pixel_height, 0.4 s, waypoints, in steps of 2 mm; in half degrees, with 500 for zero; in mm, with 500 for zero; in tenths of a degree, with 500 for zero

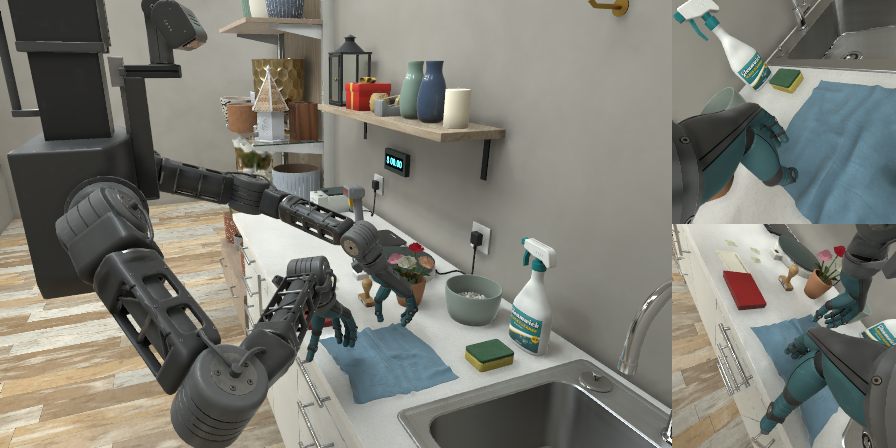R -21 600 886, -9 99 -14, 59 17 79, 96, tips 15 -12 123, 21 106 124, 4 106 125, -13 107 122. L 141 604 1017, -9 100 0, -99 -9 11, 42, tips 15 -19 124, 21 -75 125, 4 -75 125, -13 -76 122. Base. Camera 1571, 0 33 94, 100 0 0

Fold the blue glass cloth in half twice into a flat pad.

R322341482498490501500t500500500m500499500r500500500 L392317478500475502500t500500500i500500500m500500500r500500500 B500500500
